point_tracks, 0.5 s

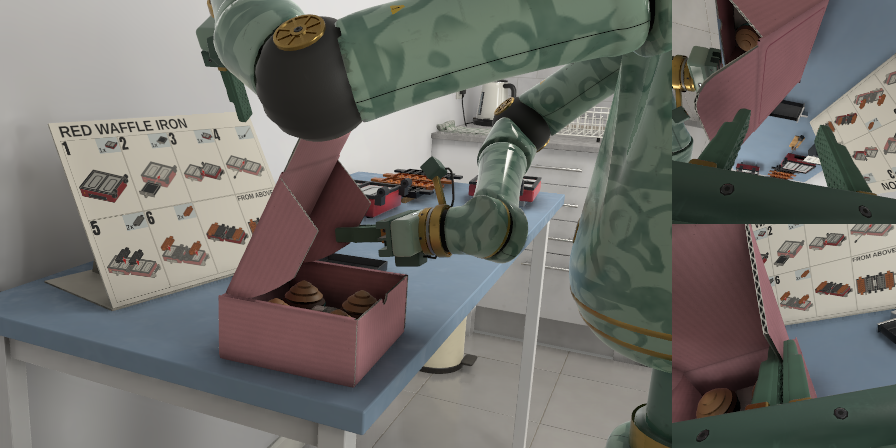R 14 14 1016, -88 3 47, 46 -15 87, 2. L -81 -137 880, 17 74 65, -91 -13 39, 64. Base. Camera 391, 3 -97 -24
0: (425.1, 230.6, 0.960)
1: (341.7, 234.4, 1.007)
2: (348.7, 231.8, 1.026)
10: (244.1, 20.4, 0.802)
11: (239.5, 108.7, 0.896)
12: (299.9, 113.3, 0.864)
base: (0.000, 0.000, 0.000)

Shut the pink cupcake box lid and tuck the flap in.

0: (424.9, 231.0, 0.960)
1: (341.9, 234.3, 1.008)
2: (348.3, 232.0, 1.025)
10: (285.3, 55.2, 0.810)
11: (277.0, 139.2, 0.905)
12: (338.0, 144.8, 0.871)
